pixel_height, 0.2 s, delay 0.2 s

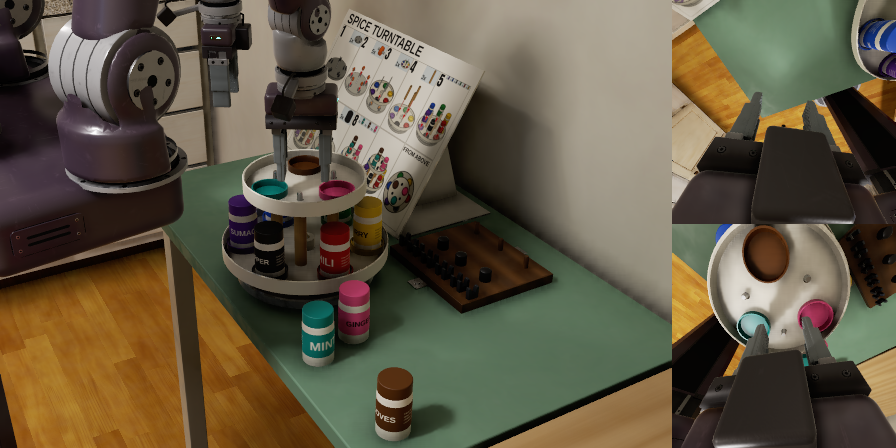R -43 517 1094, 1 100 4, 100 0 -4, 50. L -182 503 1368, 1 100 0, -8 0 -100, 60. Base. Camera 704, 0 48 88, 100 0 0

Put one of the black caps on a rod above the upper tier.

R335154202499506500481 L225091200 B500500500
